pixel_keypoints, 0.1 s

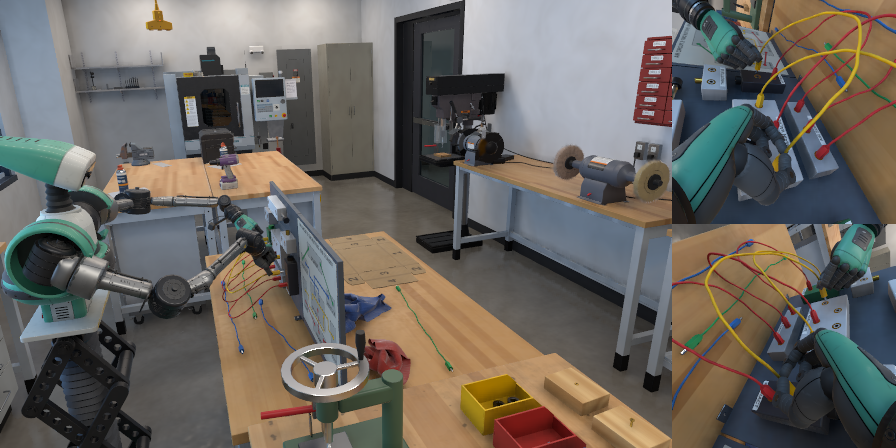R -229 176 1698, 47 79 40, -30 -28 91, 0, tips 18 38 107, 20 51 108, 7 44 65, -10 43 58, -21 41 52. L -304 89 1931, 60 67 44, -35 -28 89, 0, tips 18 -37 107, 19 -51 108, 7 -44 65, -10 -43 58, -21 -41 52. Base. Camera 854, -4 -95 -31

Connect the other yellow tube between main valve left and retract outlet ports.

R418536501437576501436572501t500505498i501496498m500500500r500500499l500500500 L404503502424530504426535499t500496498i501504497m500500500r500500499l500500499 B500500500
